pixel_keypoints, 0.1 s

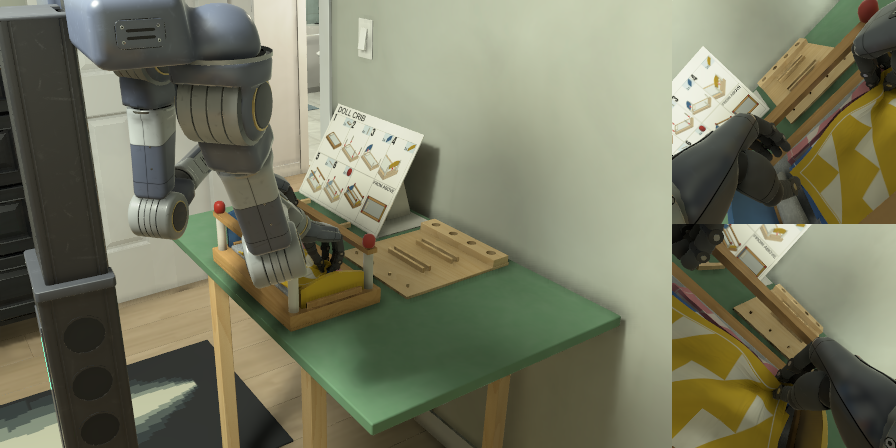R -26 91 1562, 16 86 48, 74 -42 52, 0, tips 14 41 126, 23 54 127, 4 53 127, -12 47 122, -28 49 109. L -141 -13 1682, 4 91 41, -93 19 -31, 36, tips 15 -21 124, 21 -72 126, 4 -72 126, -12 -73 122, -28 -75 109. Base. Camera 783, 0 -92 -40

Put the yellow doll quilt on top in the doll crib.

R479483499483557497491551498t503528488i497483493m501489494r500501500l500500500 L437420500431494501451487499t500500500i500500500m500501499r500499500l500500500 B500500500
